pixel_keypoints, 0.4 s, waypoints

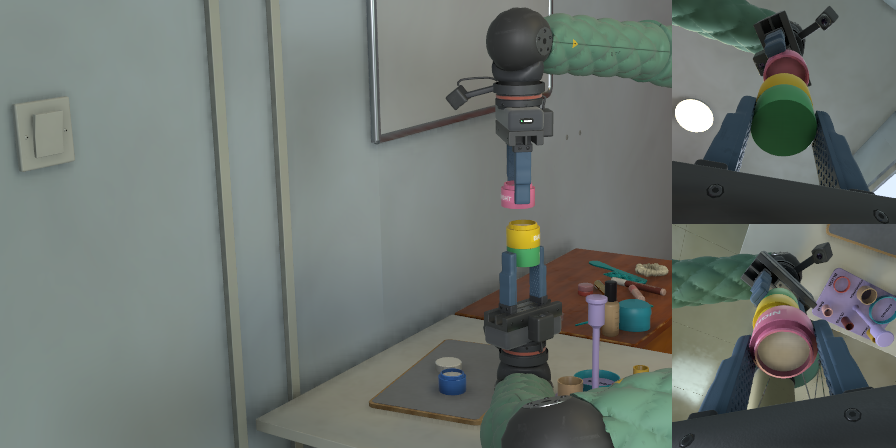R 255 -46 1512, 4 97 23, -2 -23 97, 46. L 264 47 1527, -5 -97 -23, -81 17 -56, 44. Camera 717, -4 -97 -23

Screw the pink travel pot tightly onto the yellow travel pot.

R684341498690475500678462496 L684668500667553503699543498
